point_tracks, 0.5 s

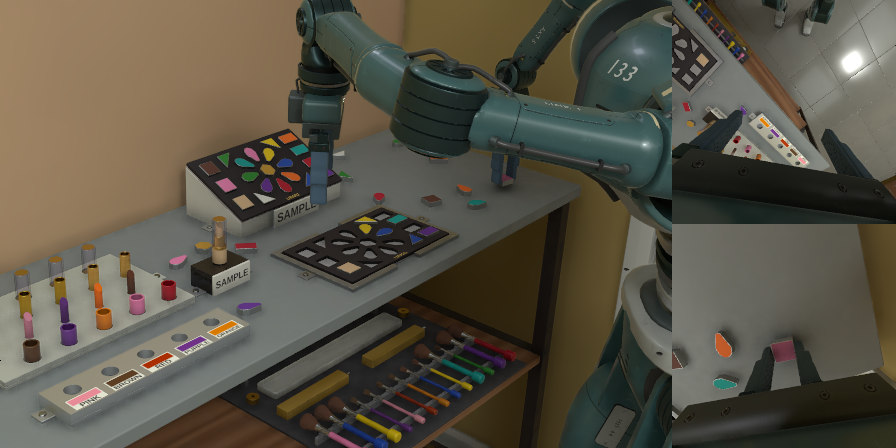R 330 -96 2158, -4 91 42, 81 -22 55, 29. L -19 -62 1441, -4 91 42, -6 42 -91, 110. Base. Camera 1672, 3 -91 -42
0: (509.6, 116.3, 2.108)
1: (493.9, 176.5, 2.144)
2: (511.8, 171.8, 2.171)
10: (323.7, 88.2, 1.390)
11: (317.2, 195.3, 1.382)
12: (324.3, 157.9, 1.500)
base: (0.000, 0.000, 0.000)

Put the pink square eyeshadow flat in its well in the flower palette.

0: (486.5, 117.1, 2.046)
1: (471.6, 179.1, 2.083)
2: (488.5, 174.1, 2.110)
10: (323.7, 88.3, 1.390)
11: (317.2, 195.4, 1.381)
12: (324.3, 157.9, 1.499)
